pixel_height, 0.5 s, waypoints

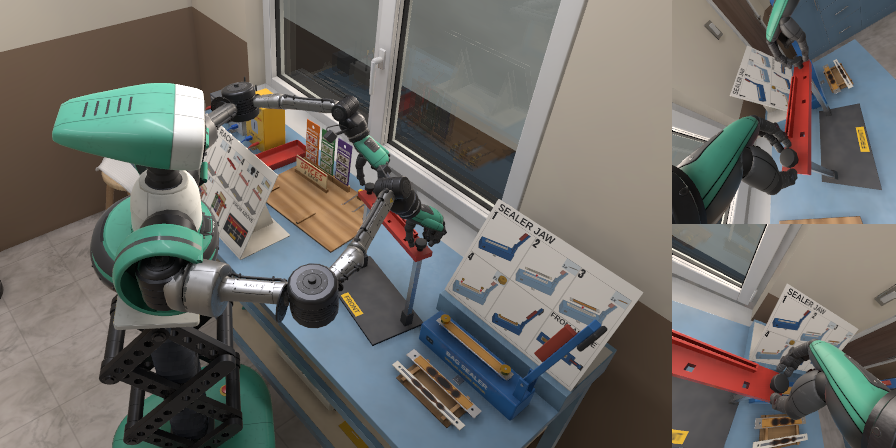R 255 993 1063, 0 100 -1, 96 0 28, 33, tips 15 23 124, 24 70 126, 7 70 126, -10 42 58, -22 41 52. L 137 994 1285, -1 100 0, -85 -1 53, 32, tips 14 -24 125, 24 -70 125, 6 -71 126, -10 -43 56, -22 -42 51. Base. Camera 1317, 3 66 75, 100 -4 0

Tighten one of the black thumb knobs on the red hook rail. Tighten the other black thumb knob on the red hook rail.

R421241323501382501501t500500500i500501499m500501499r500499506l500499506 L369184322501381499501t500501500i499500500m500500499r500502508l500501506 B500500500
